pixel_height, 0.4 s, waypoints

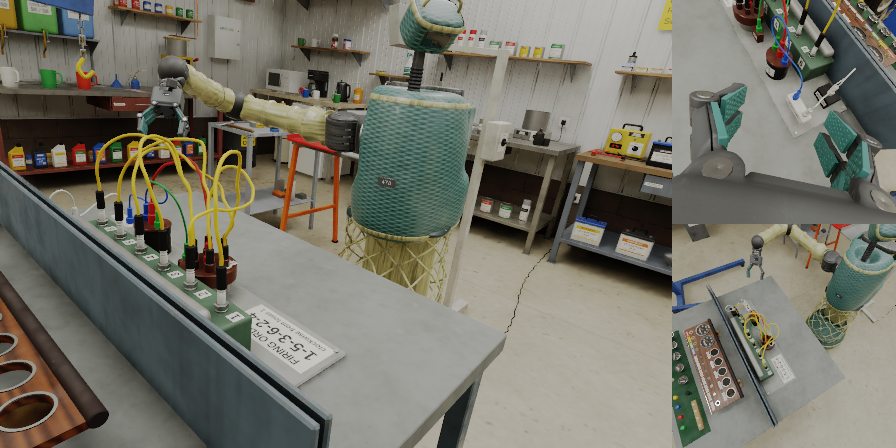R -458 222 1188, 10 71 -70, -99 0 -14, 91. Base. Camera 467, 4 34 94, 99 -11 0

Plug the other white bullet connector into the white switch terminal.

done
